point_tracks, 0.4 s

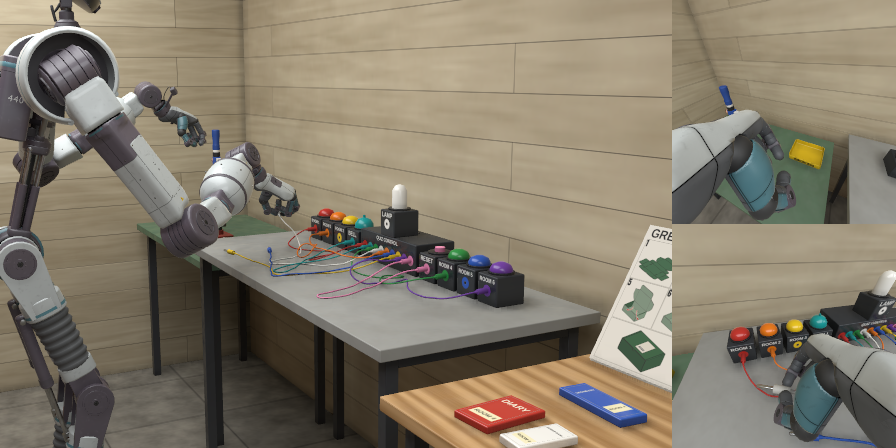R -181 -24 2716, -7 78 62, 99 12 -3, 0, tips 25 44 133, 27 71 135, 9 56 79. L -489 -274 3012, 44 90 -2, -38 16 -91, 10, tips 24 -37 133, 26 -80 135, 9 -54 93. Base. Camera 553, -1 -98 -17
0: (279.7, 185.2, 2.641)
1: (275.4, 215.1, 2.716)
2: (281.6, 215.8, 2.715)
3: (0.025, 0.044, 0.133)
4: (0.027, 0.071, 0.135)
5: (0.009, 0.056, 0.079)
10: (182.6, 115.6, 3.014)
11: (195.0, 146.2, 2.998)
12: (199.5, 145.5, 3.025)
13: (0.024, -0.037, 0.133)
14: (0.026, -0.080, 0.135)
15: (0.009, -0.054, 0.093)
base: (0.000, 0.000, 0.000)

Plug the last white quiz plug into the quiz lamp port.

0: (293.3, 184.3, 2.560)
1: (291.4, 214.5, 2.639)
2: (297.2, 216.1, 2.633)
3: (0.026, 0.052, 0.129)
4: (0.028, 0.064, 0.131)
10: (182.8, 115.5, 3.014)
11: (195.2, 146.1, 2.998)
12: (199.6, 145.4, 3.025)
13: (0.024, -0.036, 0.133)
15: (0.008, -0.055, 0.092)
